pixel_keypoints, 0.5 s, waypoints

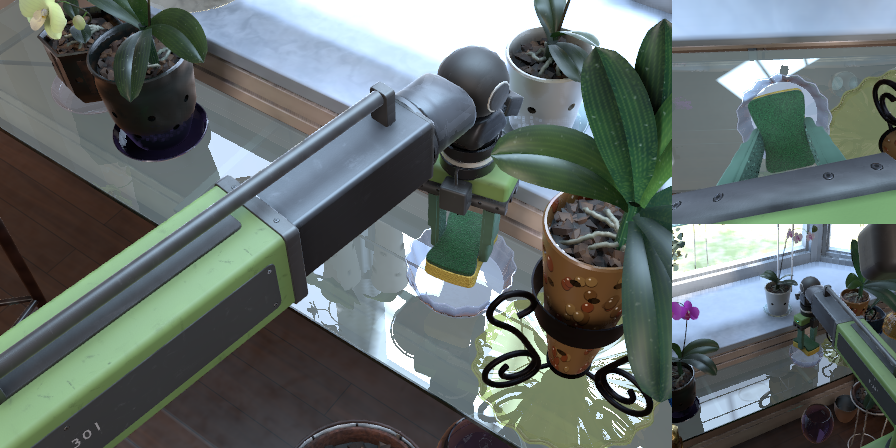R 156 21 1095, 6 65 76, 89 30 -33, 51. Camera 938, -7 -65 -76

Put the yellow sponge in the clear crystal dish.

R628442514599526512648551514
